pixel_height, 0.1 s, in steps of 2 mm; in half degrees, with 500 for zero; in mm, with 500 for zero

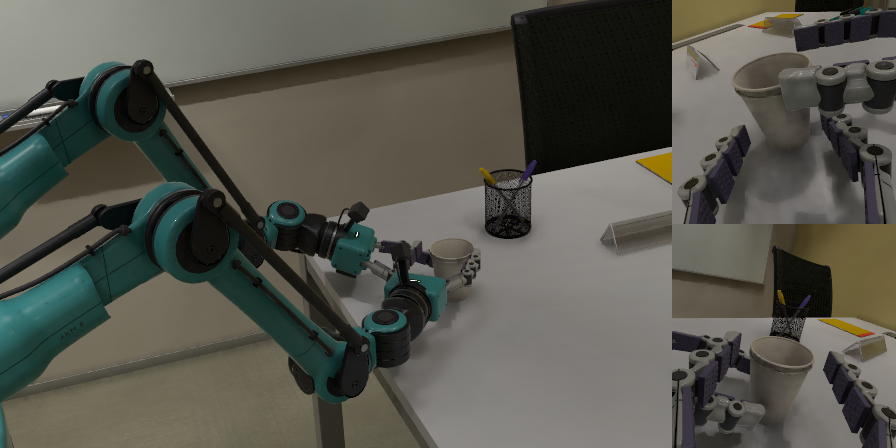R 116 836 1520, 40 0 91, 91 0 -40, 85. L 96 892 1557, 93 31 -20, -21 0 -98, 74. Camera 1679, -3 45 89, 100 7 0

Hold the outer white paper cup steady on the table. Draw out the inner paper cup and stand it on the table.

R450246421500501500500 L448279389500500500496
